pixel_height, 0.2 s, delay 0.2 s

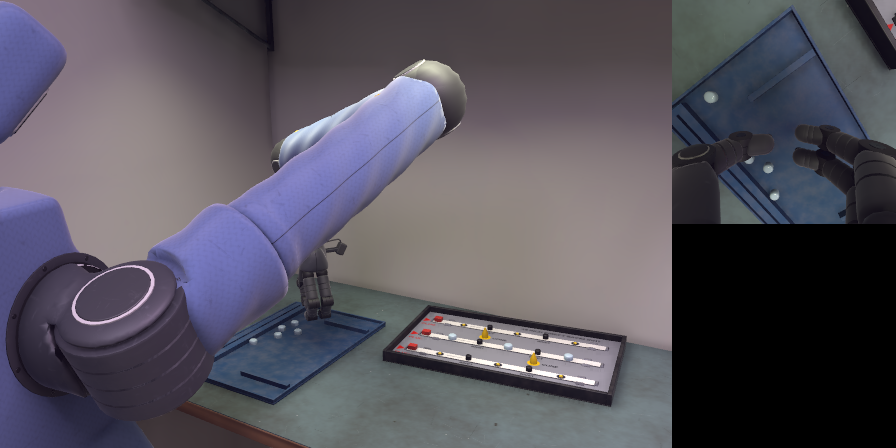R -70 578 1391, 1 100 -1, 30 -1 -95, 22, tips 0 -23 159, 15 22 160, -15 22 160. Base. Camera 635, -1 26 97, 100 3 0

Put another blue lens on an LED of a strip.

R293323031500495501501t500499501i500500500m500500500 B500500500
